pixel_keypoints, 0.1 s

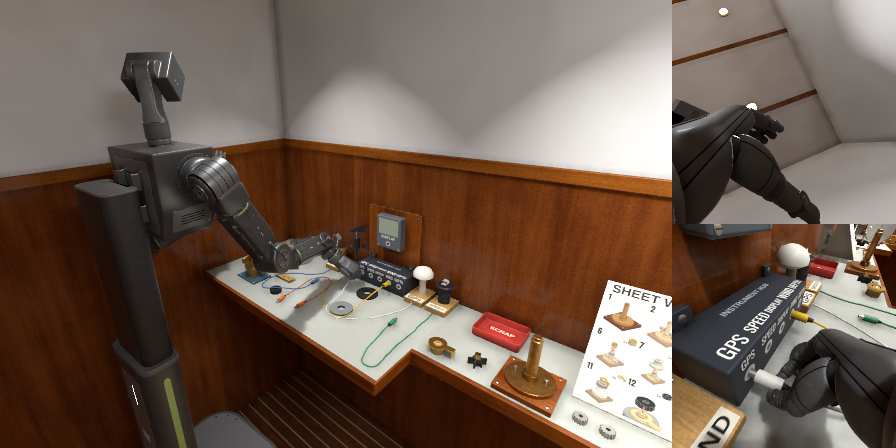R 82 204 1424, 32 63 71, 76 27 -58, 4, tips 13 27 104, 13 49 106, 6 38 53, -8 36 47, -18 35 43. L -442 -235 1358, -8 -90 43, -55 40 73, 81, tips 13 10 103, 18 -89 104, 3 -90 105, -11 -90 102, -24 -88 86. Base. Camera 731, -3 -94 -35

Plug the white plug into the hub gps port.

R511550501518574498521576503t501514495i502485494m500500500r500500500l501499501 L381446500 B500500500
